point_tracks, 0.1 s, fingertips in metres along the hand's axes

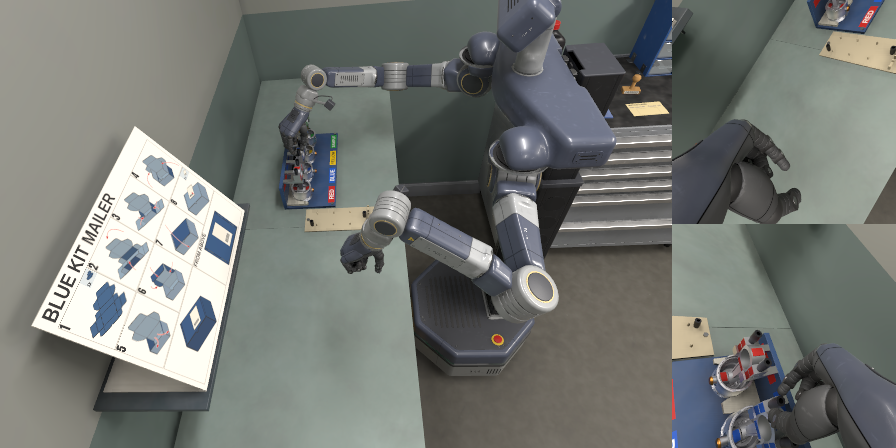R -126 -249 1417, 7 64 77, -73 56 -40, 7, tips 15 32 125, 16 64 125, 7 45 74, -9 41 65, -21 40 59. L 79 100 993, 32 69 65, 84 11 -53, 12, tips 15 -27 124, 15 -65 125, 7 -43 74, -10 -40 66, -22 -39 60. Base. Camera 1074, -9 -63 -77
0: (291.7, 118.7, 1.325)
1: (300.3, 146.4, 1.423)
2: (294.0, 150.5, 1.412)
3 thumb: (0.015, 0.032, 0.125)
4 index: (0.016, 0.064, 0.125)
5 middle: (0.007, 0.045, 0.074)
6 ring: (-0.009, 0.041, 0.065)
7 little: (-0.021, 0.040, 0.059)
10: (353.7, 231.3, 0.915)
11: (375.0, 267.0, 0.985)
12: (362.9, 264.8, 1.002)
13 thumb: (0.015, -0.027, 0.124)
14 index: (0.015, -0.065, 0.125)
15 middle: (0.007, -0.043, 0.074)
16 ring: (-0.010, -0.040, 0.066)
17 little: (-0.022, -0.039, 0.060)
base: (0.000, 0.000, 0.000)

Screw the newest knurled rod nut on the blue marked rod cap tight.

0: (291.6, 118.7, 1.325)
1: (299.7, 146.7, 1.422)
2: (294.4, 150.1, 1.413)
3 thumb: (0.004, 0.036, 0.125)
4 index: (0.027, 0.061, 0.125)
7 little: (-0.021, 0.040, 0.058)
10: (353.6, 231.3, 0.916)
11: (374.8, 267.0, 0.985)
12: (362.9, 264.8, 1.002)
14 index: (0.015, -0.066, 0.125)
15 middle: (0.006, -0.043, 0.074)
17 little: (-0.021, -0.039, 0.060)
